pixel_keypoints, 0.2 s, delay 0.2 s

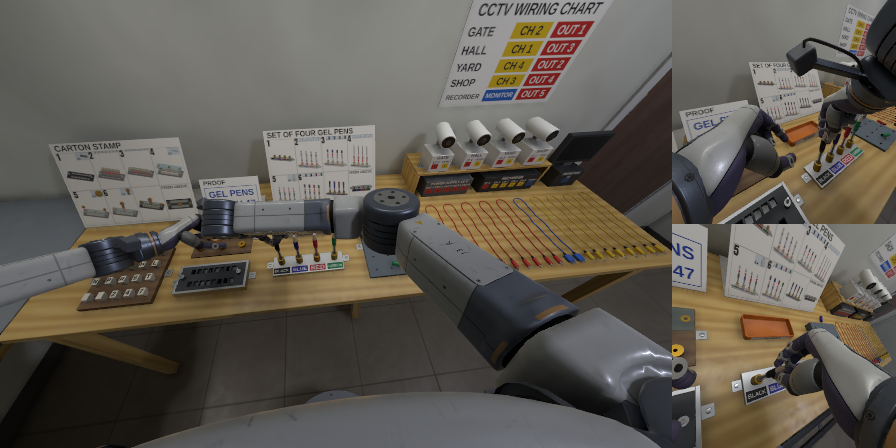R -179 47 649, -1 65 76, 55 -63 55, 0, tips 13 39 124, 24 57 125, 6 51 124, -10 43 56, -22 42 51. L -305 38 607, 72 36 59, -13 91 -40, 10, tips 15 -29 124, 15 -64 125, 7 -44 74, -10 -40 66, -21 -39 60. Base. Head -7 49. Camera 656, 0 -66 -75

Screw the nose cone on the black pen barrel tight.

R428479501433528493442515508t502492500i500507500m500513501r500498504l501498503 L337495501386529498390510503t500500500i500500500m500500499l500500500 B500500500
